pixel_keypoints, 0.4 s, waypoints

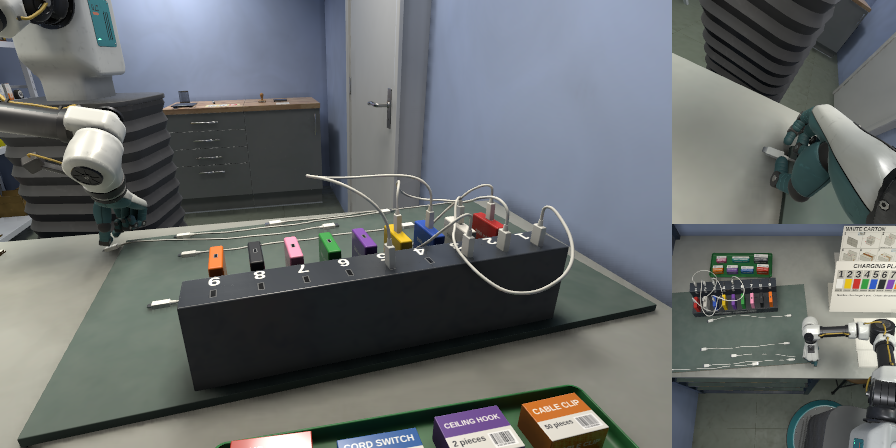R -445 36 787, -18 92 35, -9 -37 92, 9, tips 17 30 107, 18 64 108, 6 44 74, -10 41 66, -21 39 60. Base. Camera 347, -2 -92 -39

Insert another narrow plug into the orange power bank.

R281457513280544516284537509t500500500i500500500m500500500r500500499l500500500 B500500500
